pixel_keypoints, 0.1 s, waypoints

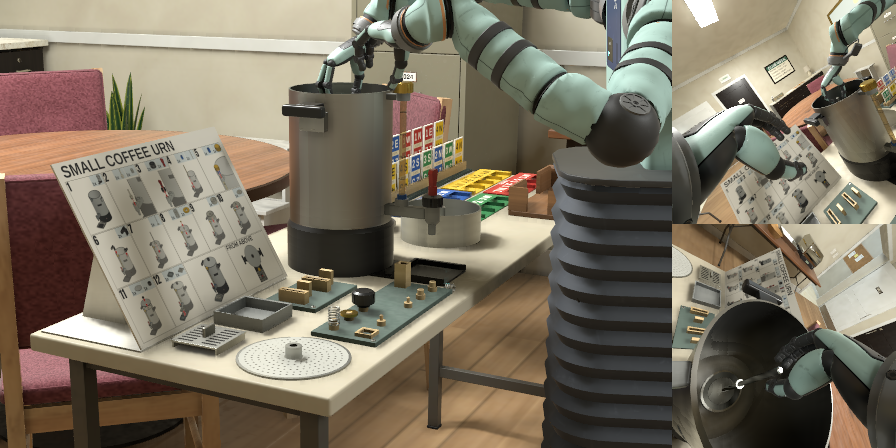R 12 -229 1919, -1 96 28, -95 7 -30, 26, tips 13 20 105, 21 58 105, 6 59 105. L 64 -227 1577, -15 69 71, 65 61 -46, 44, tips 13 -11 105, 20 -67 106, 5 -67 105. Base. Camera 548, 0 -97 -24

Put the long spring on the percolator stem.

R506208499515307499494307500t500501499i500500500m500500500 L555181500554296501529266499t500495500i500505500m500505500 B500500501
